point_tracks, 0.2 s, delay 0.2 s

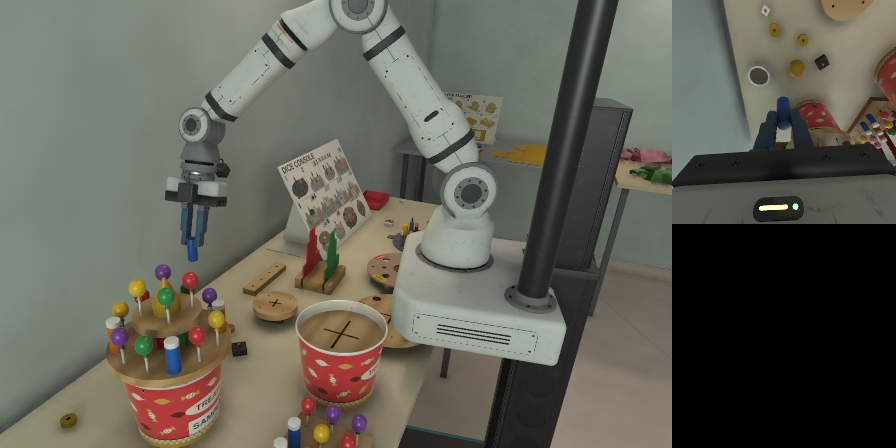R -287 31 957, -12 99 10, 97 13 -22, 18. Base. Camera 642, 4 -92 -39
0: (196.9, 179.0, 0.946)
1: (183.1, 237.3, 0.962)
2: (200.4, 240.0, 0.953)
base: (0.000, 0.000, 0.000)

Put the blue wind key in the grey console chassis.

0: (244.4, 160.7, 1.023)
1: (236.4, 215.8, 1.036)
2: (245.2, 216.7, 1.033)
